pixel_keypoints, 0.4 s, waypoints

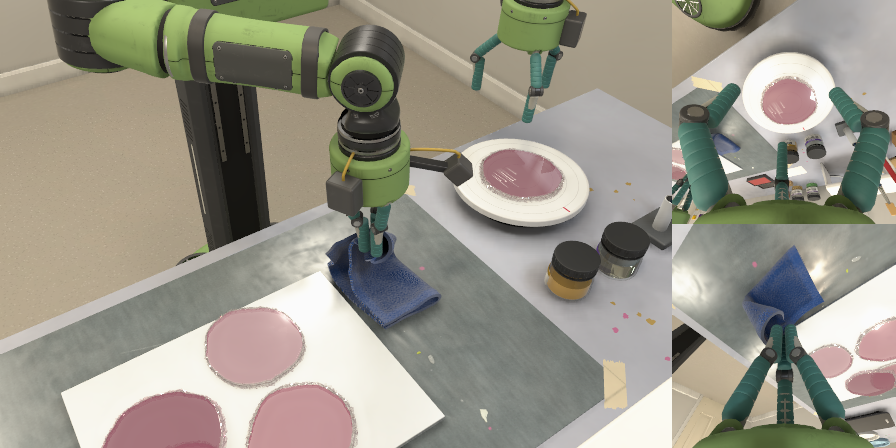R 43 22 733, 6 72 69, 47 59 -66, 5. L 255 -178 884, 0 74 68, 84 -37 40, 102. Camera 1451, 0 -74 -68

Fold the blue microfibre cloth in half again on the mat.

R519383532515494526521510530 L695191500
